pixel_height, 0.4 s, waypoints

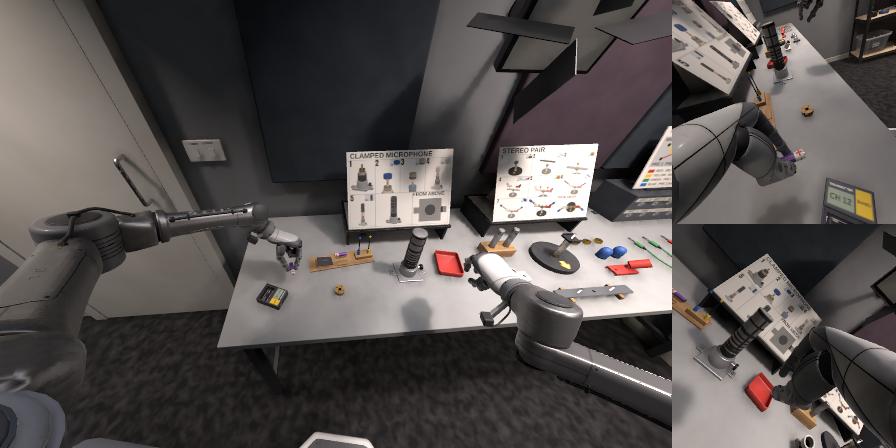R 379 525 386, 14 88 46, -14 -45 88, 7, tips 16 34 135, 17 66 135, 6 47 81, -11 44 72. L -150 625 492, 5 95 -30, -95 -5 -32, 4, tips 16 -34 134, 17 -59 136, 7 -49 68, -11 -46 60. Base. Camera 707, 0 66 75, 100 0 0

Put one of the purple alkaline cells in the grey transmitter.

R469273182500500500501t500500500i500501500m500500500r500500499 L275273072499552510496t501486496i502514495m500500500r500500501 B500500500
